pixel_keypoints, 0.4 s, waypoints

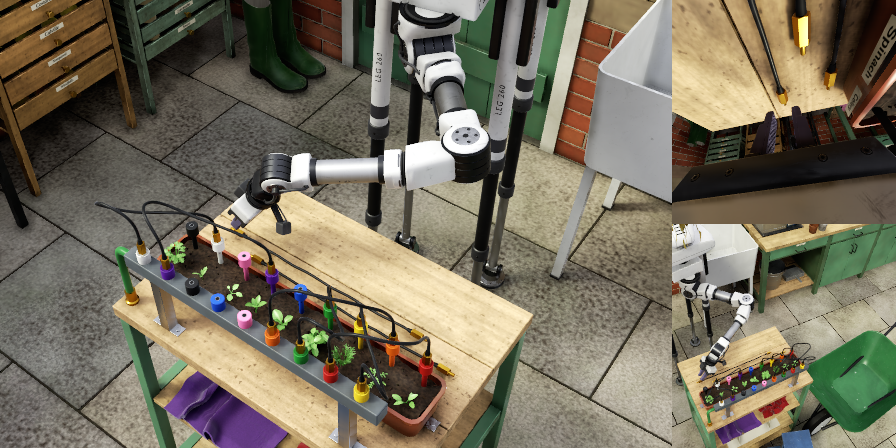R -202 -10 1827, -40 39 83, -60 58 -56, 23. Base. Camera 2199, -1 -70 -72

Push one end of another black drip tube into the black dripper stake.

R424478517413502516400519516
